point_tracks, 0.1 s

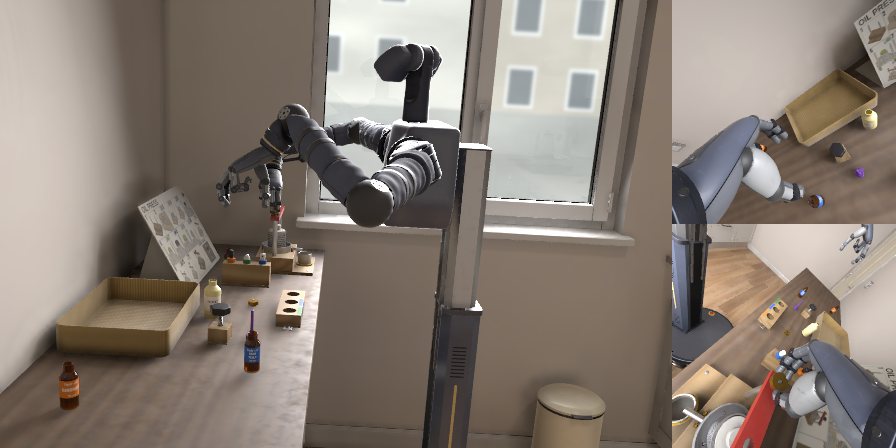R -204 -47 2261, -5 97 22, 5 22 -97, 21, tips 14 29 124, 24 67 125, 6 63 124, -10 40 61, -21 40 55. L -210 -52 1572, -5 97 22, 100 5 3, 73, tips 15 -3 125, 24 -91 126, 7 -91 125, -10 -40 66, -22 -39 60. Base. Camera 682, 6 -97 -22
0: (275.3, 173.6, 2.234)
1: (274.3, 207.9, 2.281)
2: (273.8, 210.3, 2.241)
3: (0.014, 0.029, 0.124)
4: (0.024, 0.067, 0.125)
5: (0.006, 0.063, 0.124)
6: (-0.010, 0.040, 0.061)
7: (-0.021, 0.040, 0.055)
10: (245.9, 149.2, 1.545)
11: (264.7, 201.5, 1.573)
12: (224.8, 199.6, 1.571)
13: (0.015, -0.003, 0.125)
14: (0.024, -0.091, 0.126)
15: (0.007, -0.091, 0.125)
16: (-0.010, -0.040, 0.066)
17: (-0.022, -0.039, 0.060)
base: (0.000, 0.000, 0.000)

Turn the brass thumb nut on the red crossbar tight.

0: (275.6, 173.7, 2.234)
1: (276.2, 208.5, 2.272)
2: (272.6, 209.8, 2.250)
3: (0.019, 0.054, 0.115)
4: (0.022, 0.054, 0.121)
5: (0.005, 0.052, 0.119)
6: (-0.010, 0.040, 0.058)
7: (-0.021, 0.040, 0.054)
10: (246.0, 149.2, 1.545)
11: (264.9, 201.5, 1.573)
12: (224.7, 199.6, 1.571)
13: (0.015, -0.002, 0.125)
17: (-0.021, -0.039, 0.059)
